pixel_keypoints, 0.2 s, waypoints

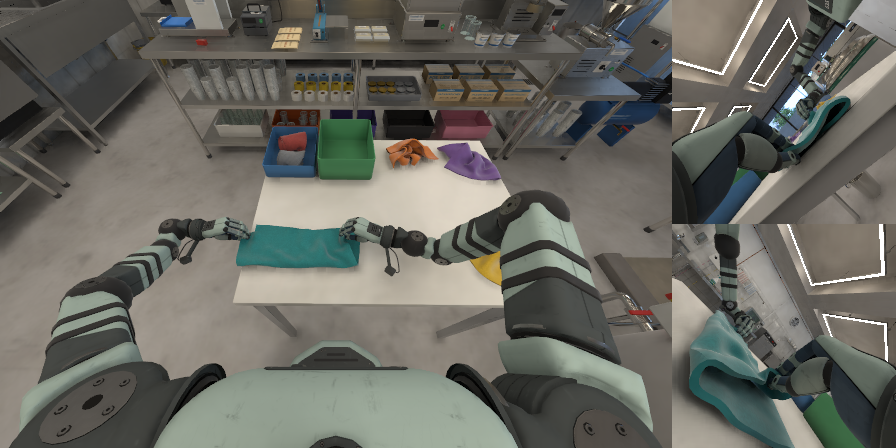R 21 32 666, -70 16 69, -63 -59 -50, 0, tips 12 30 106, 14 43 105, 6 42 107, -10 38 102. L -279 40 689, 77 32 56, -64 47 61, 0, tips 12 -31 106, 16 -43 106, 4 -43 107, -11 -38 102. Base. Head 0 56. Camera 1410, 0 -56 -83

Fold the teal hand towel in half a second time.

R541505494509516494505511494t503524490i502488495m498491496r500500500 L364498487407519489409514488t503477491i500515493m500509495r500500500 B500500500
